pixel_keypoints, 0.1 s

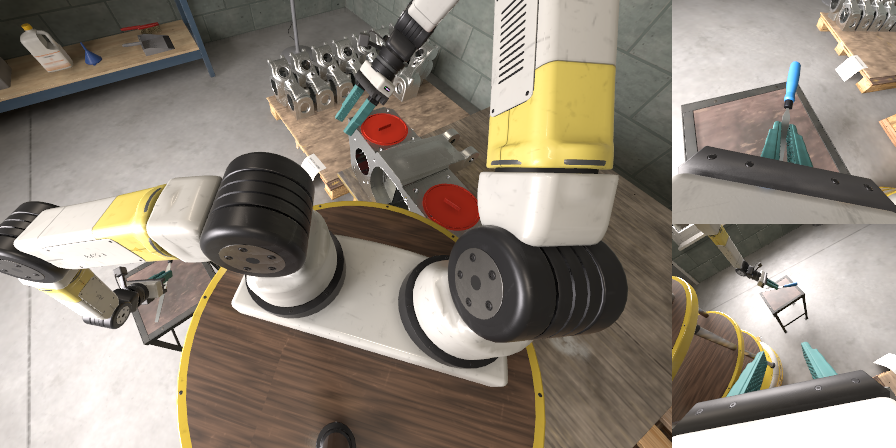R 25 -269 727, -58 64 50, -31 -74 59, 60. L -598 178 961, -4 -19 98, 100 -7 3, 12. Camera 1386, 0 -51 -86

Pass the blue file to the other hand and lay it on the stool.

L309601532333580528326581528
